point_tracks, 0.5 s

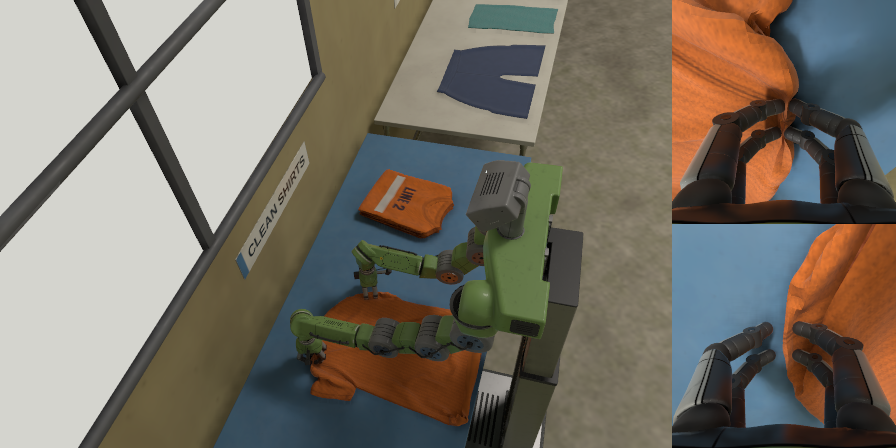R 136 265 2226, 13 64 76, 5 76 -65, 21, tips 18 -20 147, 18 17 145, -18 17 146, -18 -19 146. L -80 491 2074, 13 64 76, -99 6 12, 2, tips 18 11 143, 18 -6 141, -18 -10 143, -18 8 142. Base. Camera 2710, -13 -64 -76
0: (366.9, 272.8, 2.135)
1: (369.0, 285.9, 2.239)
2: (370.0, 294.6, 2.213)
3: (0.018, -0.020, 0.147)
4: (0.018, 0.017, 0.145)
5: (-0.018, 0.017, 0.146)
6: (-0.018, -0.019, 0.146)
10: (307.7, 341.1, 1.983)
11: (310.2, 356.9, 2.075)
12: (316.0, 356.7, 2.073)
13: (0.018, 0.011, 0.143)
14: (0.018, -0.006, 0.141)
15: (-0.018, -0.010, 0.143)
16: (-0.018, 0.008, 0.142)
base: (0.000, 0.000, 0.000)

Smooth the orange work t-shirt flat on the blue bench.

0: (367.0, 273.0, 2.135)
1: (369.4, 287.8, 2.234)
2: (369.9, 293.0, 2.218)
3: (0.018, -0.010, 0.147)
4: (0.018, 0.011, 0.146)
5: (-0.018, 0.011, 0.146)
6: (-0.018, -0.010, 0.147)
10: (307.6, 341.1, 1.983)
11: (310.4, 356.9, 2.075)
12: (315.7, 356.7, 2.073)
13: (0.018, -0.016, 0.128)
14: (0.018, 0.029, 0.117)
15: (-0.018, 0.029, 0.116)
16: (-0.018, -0.030, 0.116)
